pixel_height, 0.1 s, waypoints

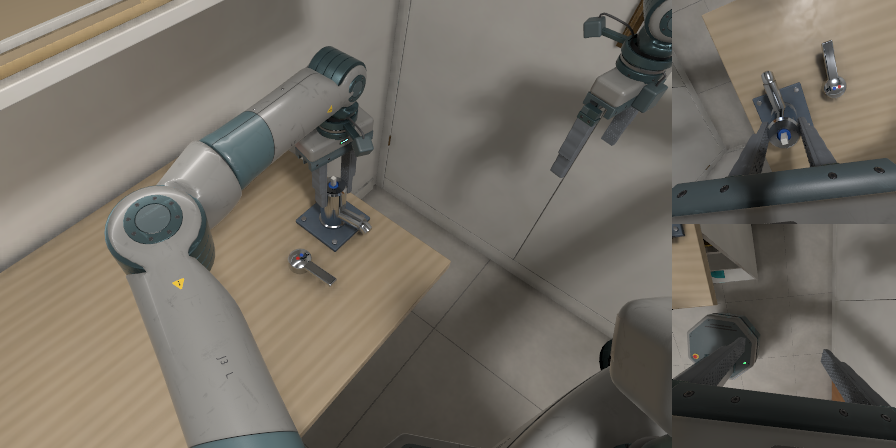R 441 568 574, 0 100 0, 82 0 57, 128. L 8 677 569, 0 100 0, -80 0 -61, 48. Base. Camera 771, 1 81 59, 100 -2 0

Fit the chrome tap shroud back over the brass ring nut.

R585151203500500500500 L333190096499500500490 B500500500
